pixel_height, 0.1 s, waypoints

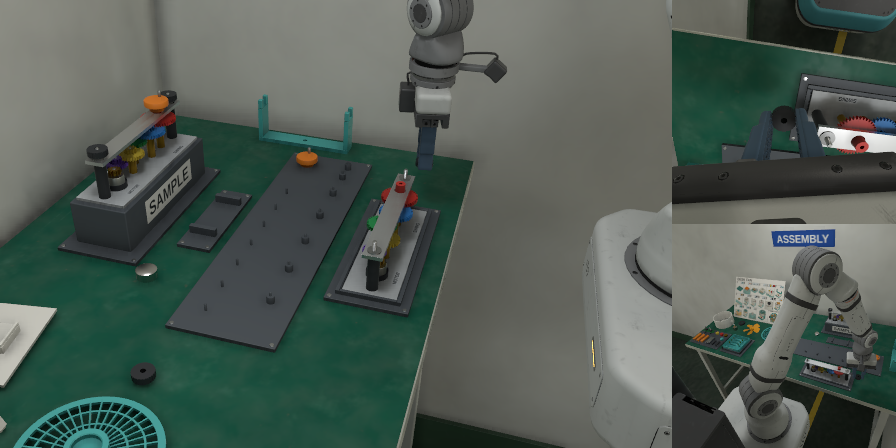R 149 492 959, 1 100 0, -5 0 -100, 23. Base. Camera 568, 2 54 84, 100 -3 0

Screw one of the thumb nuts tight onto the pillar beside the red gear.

R408145114500473501493 B500500500
